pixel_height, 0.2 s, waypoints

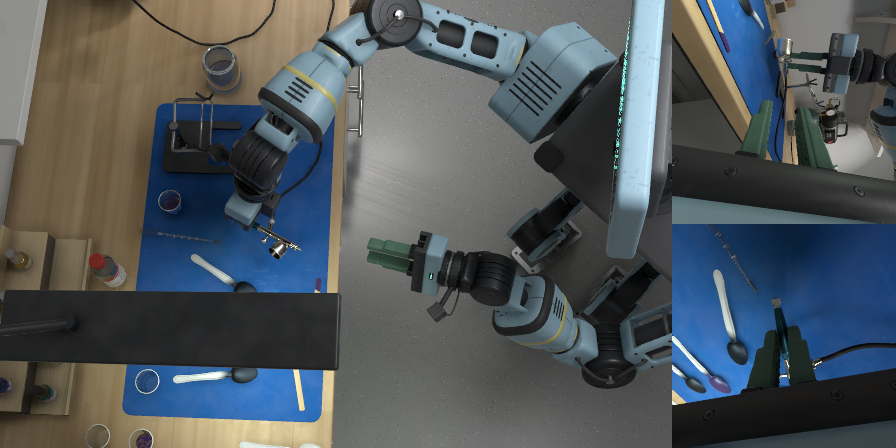R -203 1412 462, -20 97 -16, 45 23 86, 10. L 20 1408 401, -95 10 28, 2 -91 40, 24. Camera 1484, -3 95 31, 100 3 0

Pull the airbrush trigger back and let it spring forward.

R260227079499467508490 L374250077
